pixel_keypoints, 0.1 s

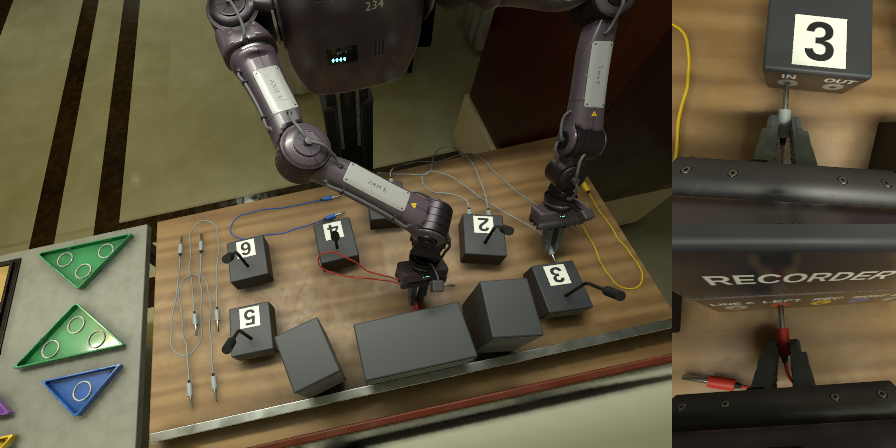R 200 188 942, 0 77 63, -98 13 -16, 13. L 558 57 975, 14 84 53, -99 15 2, 12. Base. Camera 976, -9 -46 -88

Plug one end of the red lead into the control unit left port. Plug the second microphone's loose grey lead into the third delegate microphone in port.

R585560500582609499573611501 L722480493710540493718538493 B500500500
